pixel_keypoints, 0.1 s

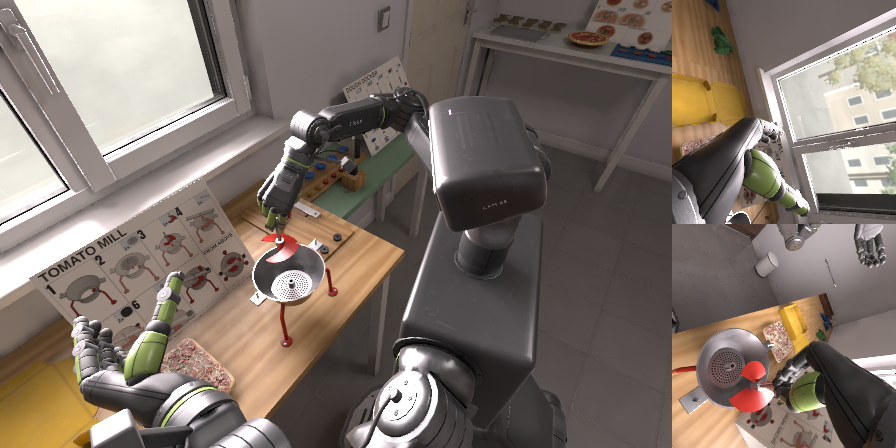R -129 -2 829, -29 59 75, -32 68 -66, 0, tips 15 39 124, 23 48 125, 5 56 125, -10 43 56, -22 42 51. L -223 89 396, -29 -73 62, 89 -45 -11, 96, tips 15 12 123, 21 -106 124, 4 -106 125, -13 -107 122, -28 -104 102. Base. Camera 841, -3 -71 -70

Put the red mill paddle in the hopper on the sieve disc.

R458474490449519493445531487t498511496i499497499m500492496r500500500l500500500 L287798499339586500251654499 B500500500
